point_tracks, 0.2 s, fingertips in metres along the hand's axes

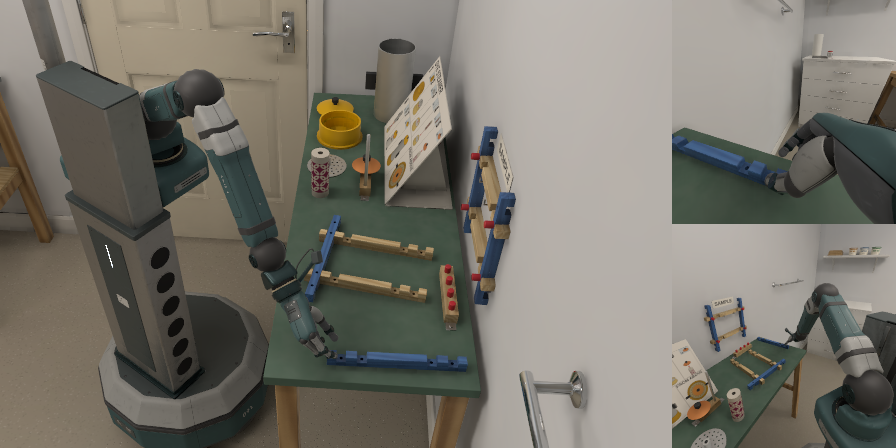R -7 256 1296, 63 61 49, -5 65 -76, 17, tips 15 25 125, 16 70 126, 6 44 74. Base. Camera 1095, 2 -76 -65
0: (294.1, 313.7, 1.237)
1: (331.9, 337.1, 1.310)
2: (331.1, 351.2, 1.282)
3 thumb: (0.015, 0.025, 0.125)
4 index: (0.016, 0.070, 0.126)
5 middle: (0.006, 0.044, 0.074)
base: (0.000, 0.000, 0.000)

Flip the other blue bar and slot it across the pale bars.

0: (294.0, 315.3, 1.240)
1: (331.7, 338.7, 1.313)
2: (330.8, 352.7, 1.285)
